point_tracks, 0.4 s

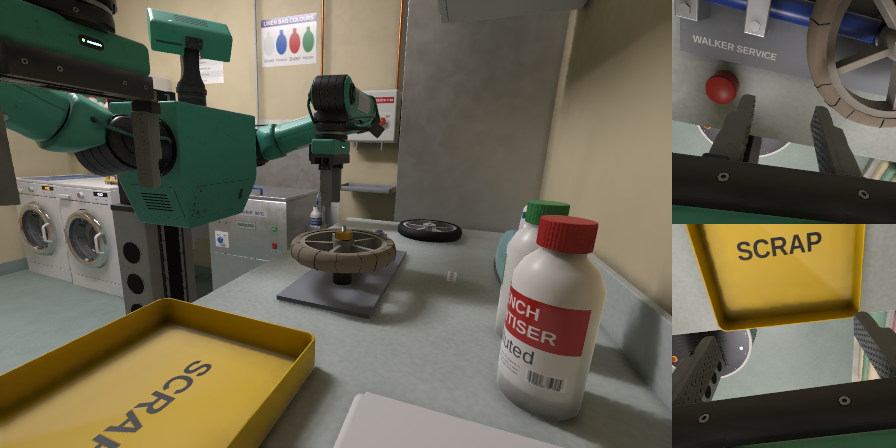R -213 -38 279, -3 97 23, -31 21 -93, 110. L -11 -54 685, -2 97 23, -32 21 -92, 47. Base. Camera 248, 2 -97 -22
0: (65.9, 25.1, 0.251)
1: (151.6, 174.3, 0.339)
2: (-9.5, 187.2, 0.218)
10: (331.0, 139.3, 0.658)
11: (324.4, 199.7, 0.655)
12: (334.9, 195.5, 0.716)
base: (0.000, 0.000, 0.000)

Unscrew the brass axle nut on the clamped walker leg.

0: (65.9, 24.8, 0.252)
1: (151.6, 173.9, 0.339)
2: (-9.3, 186.5, 0.219)
10: (340.8, 139.4, 0.570)
11: (333.6, 209.2, 0.566)
12: (344.6, 203.5, 0.628)
